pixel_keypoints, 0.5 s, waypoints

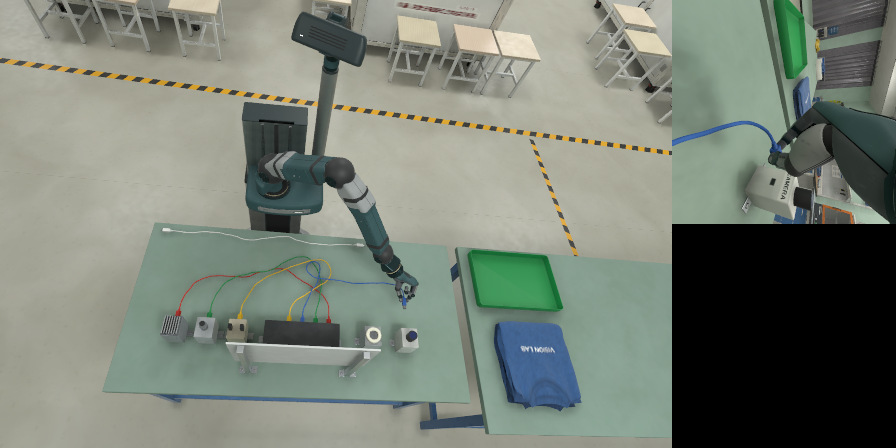R 269 294 1427, -6 93 37, 99 2 12, 2, tips 17 34 124, 16 57 125, 7 45 63. Base. Camera 2248, 14 -50 -85

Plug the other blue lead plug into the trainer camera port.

R575590504570630503572630502t503530486i506472485m500500500 B500500500
